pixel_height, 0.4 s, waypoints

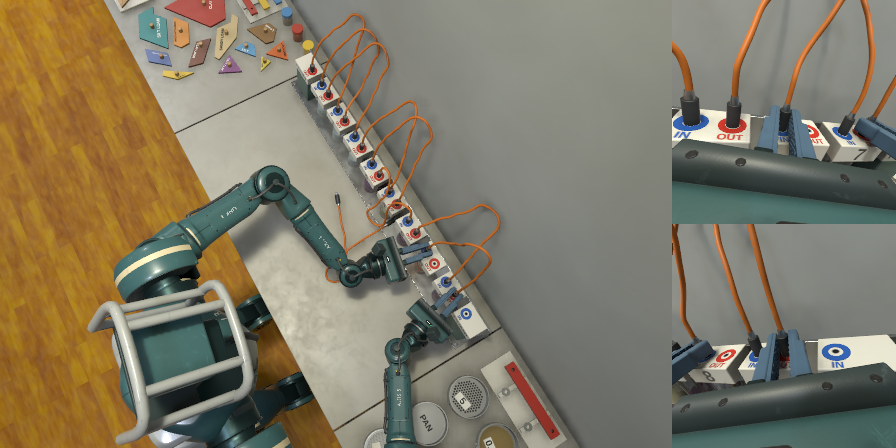R 349 1277 201, 72 3 69, 69 1 -72, 13. L 282 1277 316, 96 -1 30, 30 -2 -95, 12. Base. Camera 1429, 4 96 29, 100 -4 0

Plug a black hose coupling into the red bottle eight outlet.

R454294152499500501510 L425249152500501501512 B500499500
